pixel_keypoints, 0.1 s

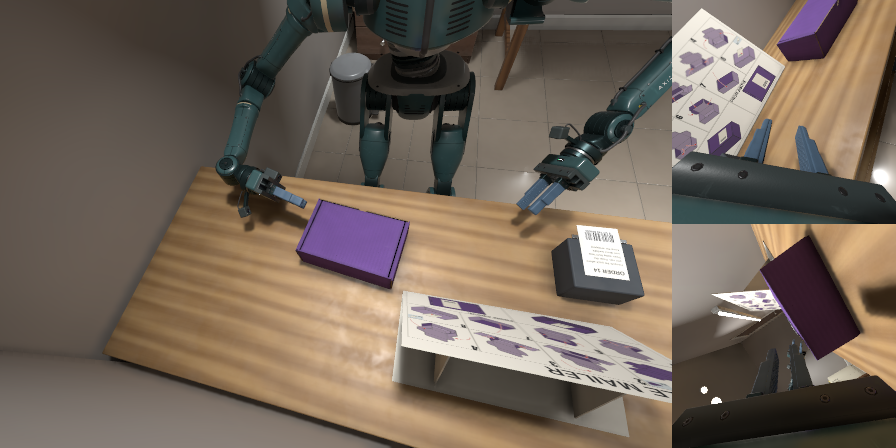R -89 -53 747, 88 41 -24, 20 13 97, 17. L 425 -40 674, -62 75 23, 0 -30 95, 34. Base. Camera 726, -13 -47 -88

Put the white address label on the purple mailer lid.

R423438500 L739407506688468502704476501 B500500500
